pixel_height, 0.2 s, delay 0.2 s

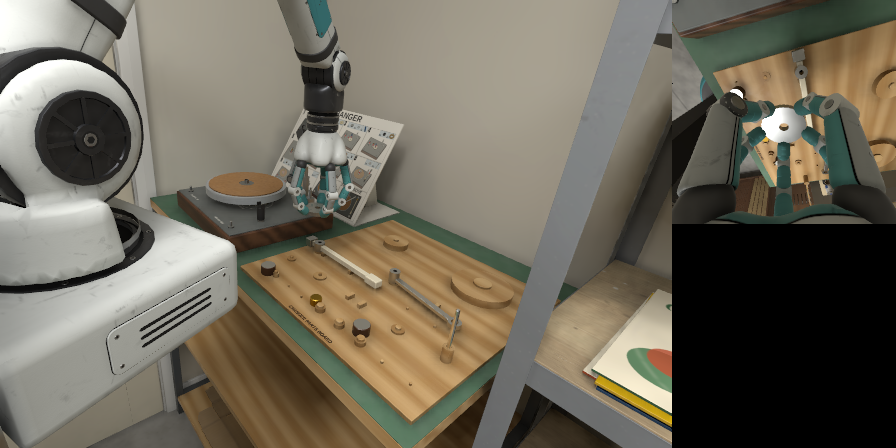R -14 289 732, 0 100 -1, 88 -1 -47, 47, tips 0 -31 146, 31 -10 146, 19 25 146, -19 26 146, -31 -10 146. Base. Camera 436, 3 41 91, 100 -8 0

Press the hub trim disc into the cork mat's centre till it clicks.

R290186151500502501485t500509496i486505494m492489494r510489495l515503495
